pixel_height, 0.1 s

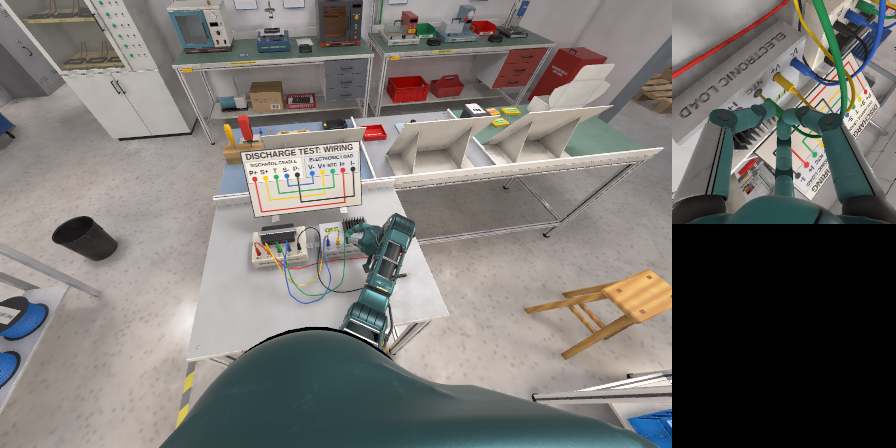R 48 687 478, -64 53 55, -41 -85 34, 7, tips 0 -21 152, 6 4 149, -6 3 149. Base. Camera 791, 0 79 61, 100 0 0

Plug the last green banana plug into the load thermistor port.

R348235099500500500493t500500500i493495495m508495495 B500500500
